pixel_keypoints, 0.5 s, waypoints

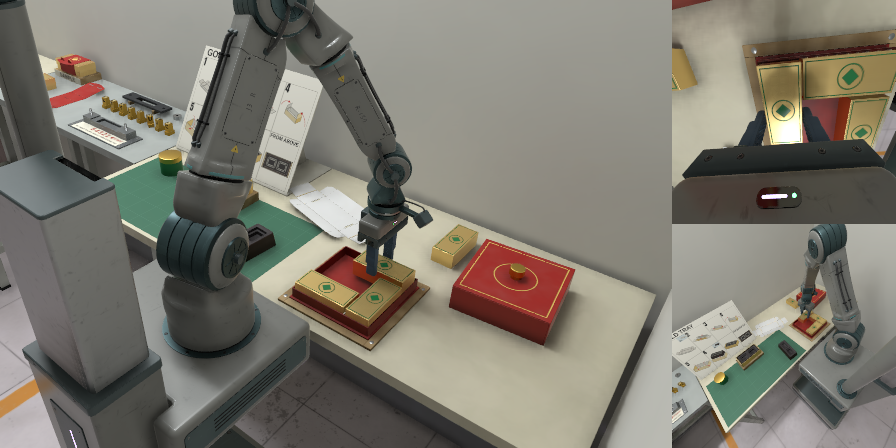R 89 77 1180, -3 83 56, -60 43 -68, 51. Base. Camera 777, 3 -83 -56

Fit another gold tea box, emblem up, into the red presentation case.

R547487504551549503534571506 B500500500
